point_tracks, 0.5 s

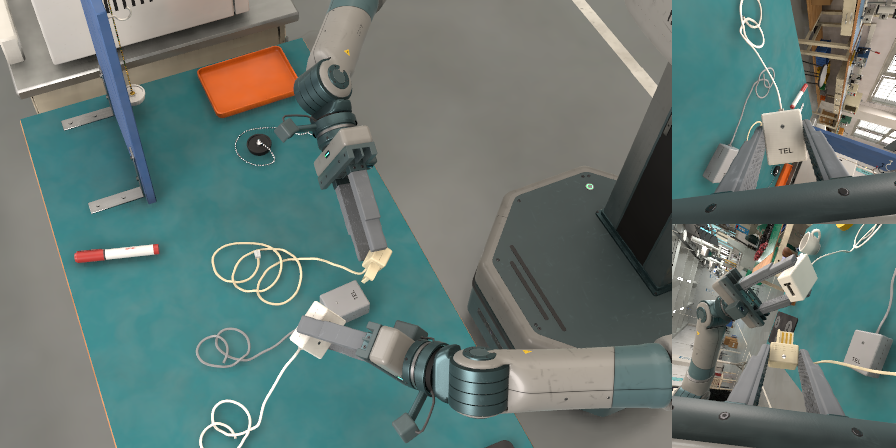R 51 34 1311, 27 93 -23, -33 32 89, 39. L -23 152 1250, -76 -15 64, -53 -43 -73, 49. Camera 1254, 1 -57 -82
0: (347.0, 170.5, 1.339)
1: (377.2, 240.3, 1.285)
2: (362.6, 252.1, 1.338)
10: (386.9, 353.4, 1.174)
11: (304.7, 323.8, 1.225)
12: (331.7, 340.6, 1.275)

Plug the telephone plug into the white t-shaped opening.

0: (341.3, 179.3, 1.328)
1: (357.9, 248.2, 1.261)
2: (359.8, 259.5, 1.307)
10: (387.8, 356.6, 1.177)
11: (305.9, 326.2, 1.225)
12: (327.6, 338.1, 1.271)
